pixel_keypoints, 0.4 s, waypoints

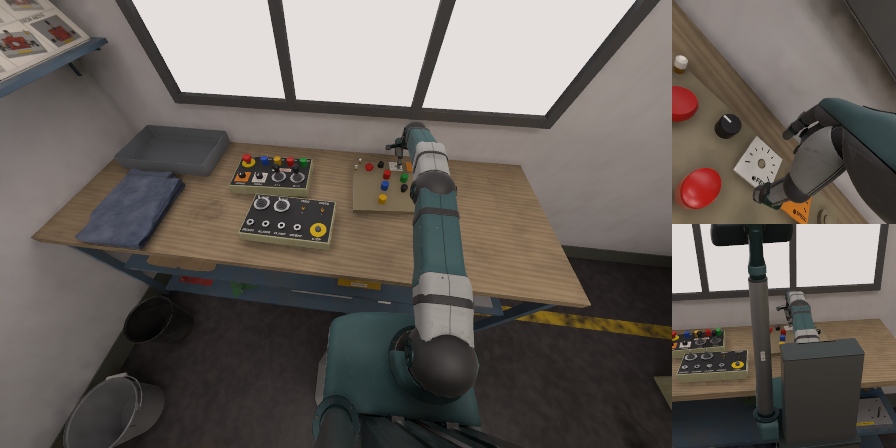R 281 -295 1021, 7 57 82, 4 -82 57, 47, tips 15 4 124, 15 89 125, 6 44 74. Base. Camera 747, 0 -57 -82

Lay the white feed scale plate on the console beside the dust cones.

R562379533559419531557404529t500501500i500500500m500500500 B500500500
